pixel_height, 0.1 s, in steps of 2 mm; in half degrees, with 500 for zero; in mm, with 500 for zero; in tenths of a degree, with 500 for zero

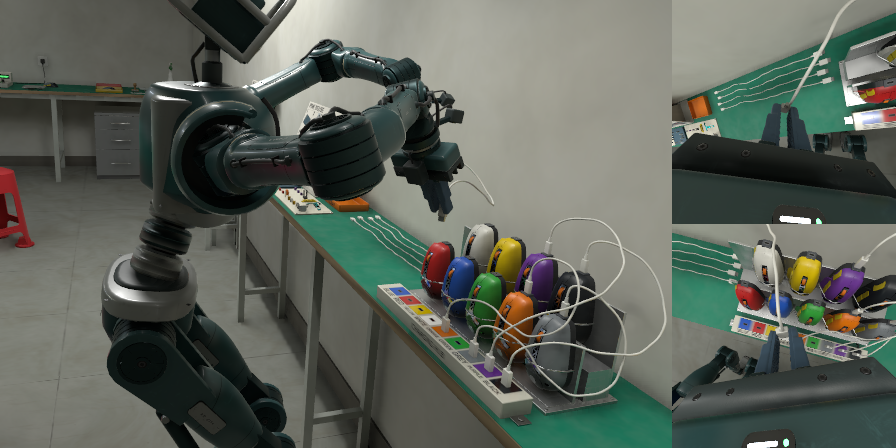R 203 256 1023, 41 86 30, 73 -11 -68, 15. L 194 233 1320, 28 88 39, -13 44 -89, 11. Base. Camera 1307, 2 28 96, 100 -7 0

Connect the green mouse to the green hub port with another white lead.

R439204526500500500485 L414160537500500500489 B497470442
